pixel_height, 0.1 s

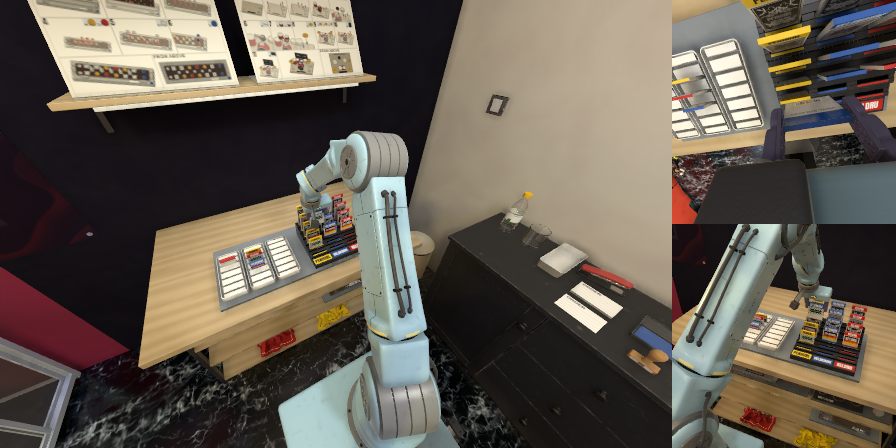R -102 535 666, -14 95 29, 89 -1 46, 57. Base. Camera 739, 0 65 76, 100 0 0

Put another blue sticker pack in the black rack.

R319218180500500500497 B500500500
